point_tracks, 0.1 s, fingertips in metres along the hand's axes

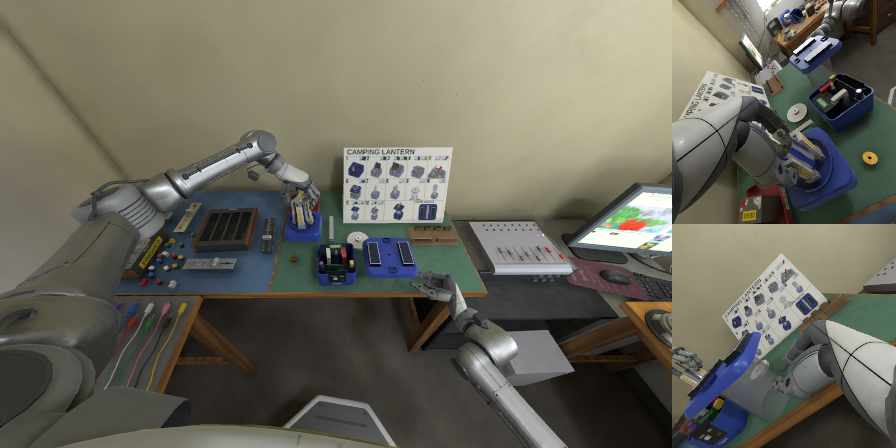R 245 170 684, -87 -18 47, 47 -64 61, 4, tips 16 36 134, 17 65 136, 7 47 80, -11 44 72. L -121 -69 771, 0 69 72, -100 -1 0, 56, tips 13 -14 134, 26 -86 135, 7 -86 135, -11 -47 60. Base. Head 8 46. Camera 683, 0 -69 -72
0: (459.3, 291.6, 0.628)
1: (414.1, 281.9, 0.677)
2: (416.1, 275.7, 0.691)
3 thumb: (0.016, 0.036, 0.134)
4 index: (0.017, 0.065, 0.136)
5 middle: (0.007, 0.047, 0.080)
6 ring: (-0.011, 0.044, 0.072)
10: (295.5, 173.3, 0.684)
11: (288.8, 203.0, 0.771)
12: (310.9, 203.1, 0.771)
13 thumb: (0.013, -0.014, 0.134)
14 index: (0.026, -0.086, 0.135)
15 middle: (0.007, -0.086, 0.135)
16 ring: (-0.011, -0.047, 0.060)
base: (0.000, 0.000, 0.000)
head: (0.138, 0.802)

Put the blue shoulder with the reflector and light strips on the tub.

0: (459.4, 291.7, 0.628)
1: (414.3, 281.9, 0.676)
2: (416.2, 275.8, 0.691)
4 index: (0.016, 0.065, 0.136)
10: (297.2, 164.6, 0.644)
11: (292.3, 196.9, 0.731)
12: (311.0, 197.0, 0.731)
13 thumb: (0.013, -0.032, 0.131)
14 index: (0.025, -0.078, 0.134)
15 middle: (0.007, -0.077, 0.133)
